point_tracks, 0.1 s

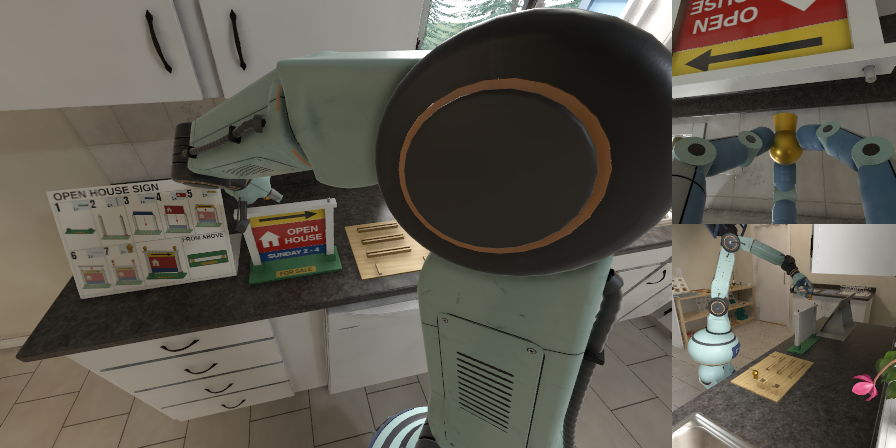R -167 -84 598, 5 2 100, -85 -53 6, 19, tips 0 -17 146, 17 9 146, -14 9 146. Base. Head -37 41. Camera 634, 0 -75 -66
0: (242.8, 176.8, 0.478)
1: (270.9, 191.5, 0.597)
2: (257.1, 182.9, 0.599)
3: (0.000, -0.017, 0.146)
4: (0.017, 0.009, 0.146)
5: (-0.014, 0.009, 0.146)
base: (0.000, 0.000, 0.000)
head: (-0.645, 0.720)

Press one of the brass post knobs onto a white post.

0: (217.4, 180.6, 0.478)
1: (247.8, 193.2, 0.597)
2: (239.4, 187.8, 0.599)
3: (0.000, 0.007, 0.132)
4: (-0.013, -0.007, 0.124)
5: (0.015, -0.010, 0.125)
head: (-0.643, 0.720)
